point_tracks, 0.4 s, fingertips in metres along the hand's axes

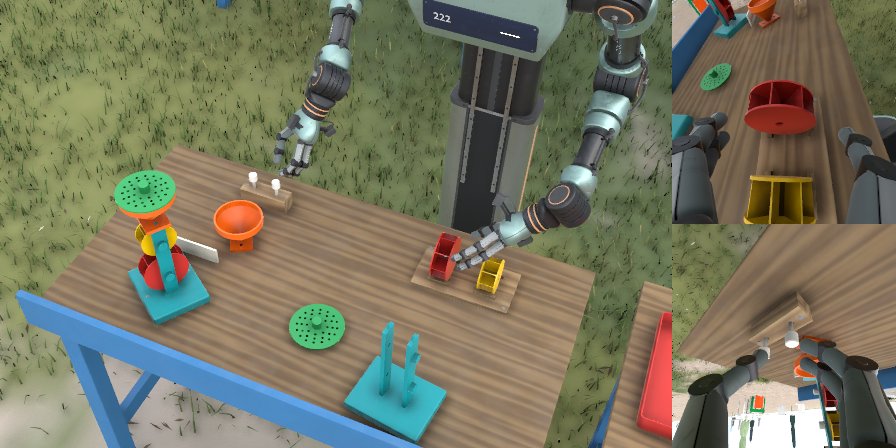R -125 -139 1907, -48 75 45, 45 65 -61, 34, tips 0 -26 146, 12 25 146, -12 25 146. L 288 50 1753, -75 38 54, 40 -40 83, 122, tips 0 70 146, 12 -69 147, -12 -69 147. Base. Camera 2153, -1 -69 -72
0: (305.6, 122.3, 1.854)
1: (277.1, 156.7, 1.924)
2: (286.4, 170.6, 1.891)
3 thumb: (0.000, -0.026, 0.146)
4 index: (0.012, 0.025, 0.146)
5 middle: (-0.012, 0.025, 0.146)
10: (517.0, 225.6, 1.689)
11: (476.7, 232.9, 1.812)
12: (459.6, 260.8, 1.694)
13 thumb: (0.000, 0.070, 0.146)
14 index: (0.012, -0.069, 0.147)
15 middle: (-0.012, -0.069, 0.147)
base: (0.000, 0.000, 0.000)

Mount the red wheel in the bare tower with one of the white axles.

0: (304.6, 130.4, 1.857)
1: (277.3, 166.4, 1.923)
2: (284.3, 176.9, 1.898)
3 thumb: (0.000, -0.015, 0.143)
4 index: (0.012, 0.017, 0.145)
5 middle: (-0.012, 0.017, 0.145)
10: (509.4, 232.6, 1.698)
11: (469.2, 241.0, 1.817)
12: (453.5, 267.0, 1.708)
13 thumb: (0.000, 0.064, 0.147)
14 index: (0.012, -0.063, 0.148)
15 middle: (-0.012, -0.063, 0.148)
